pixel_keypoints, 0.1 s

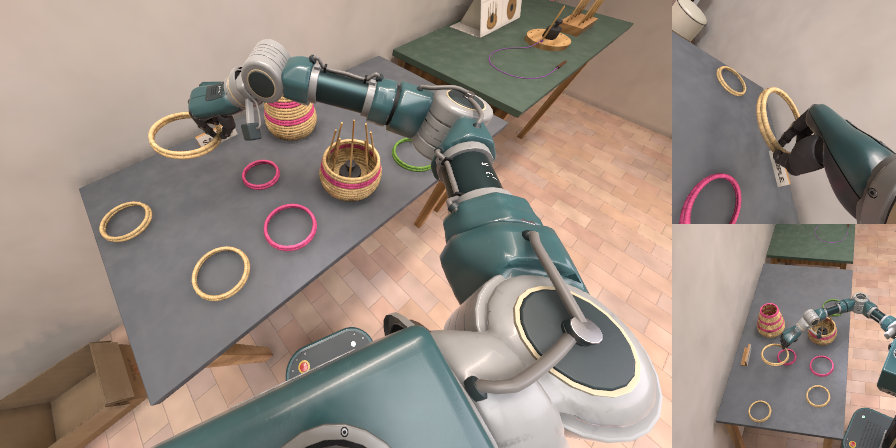R -277 -211 521, -33 20 92, -94 -8 -32, 0, tips 15 35 124, 16 55 126, 7 45 64, -10 43 57, -22 42 52. Base. Camera 533, 0 -50 -86

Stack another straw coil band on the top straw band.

R387280424402349442388345437t501510497i502490496m500501499r500500500l500500500 B500500500
